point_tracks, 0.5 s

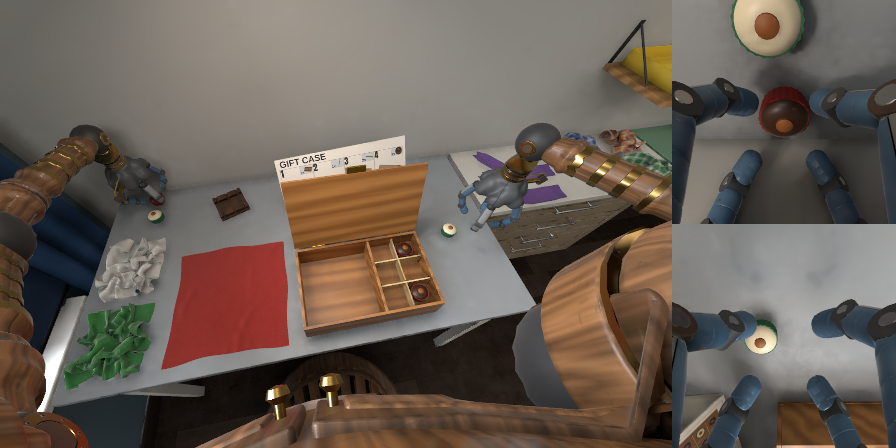R 450 -25 826, 0 56 83, -57 68 -46, 70, tips 0 -45 179, 45 0 179, 0 45 179, -45 0 179. L -689 -116 990, -3 41 91, -57 74 -35, 66, tips 0 43 179, 42 0 179, 0 -43 179, -43 0 179. Base. Camera 809, 0 -56 -83
0: (498.8, 189.4, 0.726)
1: (483.6, 205.6, 0.846)
2: (474.4, 224.8, 0.805)
3: (0.000, -0.045, 0.179)
4: (0.045, 0.000, 0.179)
5: (0.000, 0.045, 0.179)
6: (-0.045, 0.000, 0.179)
10: (129.0, 173.4, 0.881)
11: (141.2, 200.2, 0.975)
12: (160.1, 184.2, 1.006)
13: (0.000, 0.043, 0.179)
14: (0.042, 0.000, 0.179)
15: (0.000, -0.043, 0.179)
16: (-0.043, 0.000, 0.179)
base: (0.000, 0.000, 0.000)

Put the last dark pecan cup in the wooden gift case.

3: (0.000, -0.044, 0.179)
5: (0.000, 0.044, 0.179)
6: (-0.044, 0.000, 0.179)
10: (133.8, 178.4, 0.903)
11: (145.2, 204.1, 0.997)
12: (163.4, 188.4, 1.027)
14: (0.043, 0.000, 0.179)
